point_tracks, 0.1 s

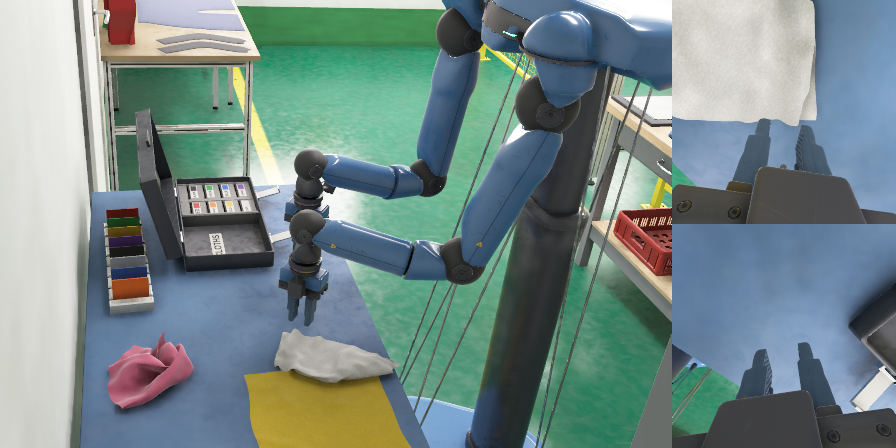R -76 58 1914, -8 86 50, -91 -27 30, 28. L -76 201 1728, -8 86 50, -92 -26 30, 28. Base. Camera 1102, 8 -86 -50
0: (306.7, 203.6, 1.853)
1: (312.5, 249.8, 1.906)
2: (294.5, 244.3, 1.921)
10: (303.5, 269.2, 1.668)
11: (290.3, 311.9, 1.735)
12: (310.0, 318.4, 1.721)
base: (0.000, 0.000, 0.000)

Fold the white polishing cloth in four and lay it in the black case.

10: (300.9, 277.1, 1.671)
11: (285.7, 318.2, 1.739)
12: (305.2, 325.5, 1.726)
